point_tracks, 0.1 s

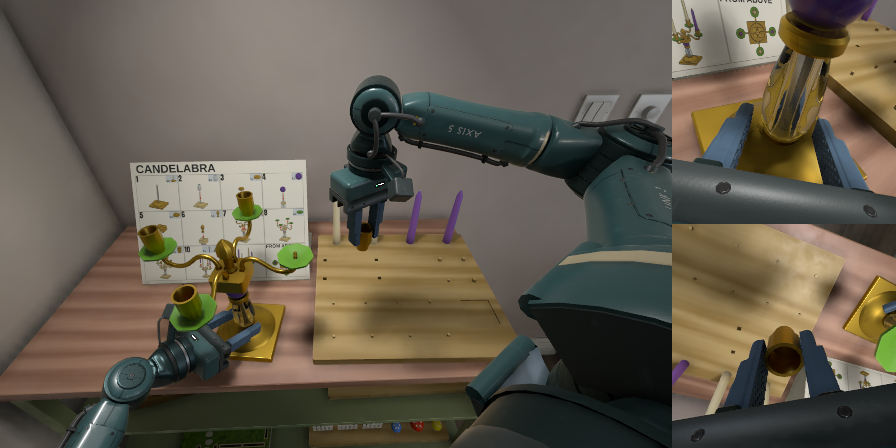R 47 16 502, -2 79 61, -83 32 -45, 29. L -187 198 604, 58 -19 79, 79 37 -48, 54. Base. Head -35 37. Camera 567, 0 -80 -61
0: (369.0, 168.0, 0.429)
1: (374.1, 227.5, 0.513)
2: (351.1, 237.4, 0.491)
10: (185.6, 351.8, 0.509)
11: (255.2, 330.1, 0.586)
12: (231.7, 310.7, 0.622)
base: (0.000, 0.000, 0.000)
head: (-0.619, 0.651)

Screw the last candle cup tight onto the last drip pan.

0: (346.8, 158.3, 0.409)
1: (347.6, 223.9, 0.488)
2: (339.6, 229.4, 0.476)
10: (186.0, 353.2, 0.511)
11: (255.2, 332.1, 0.589)
12: (232.0, 312.8, 0.625)
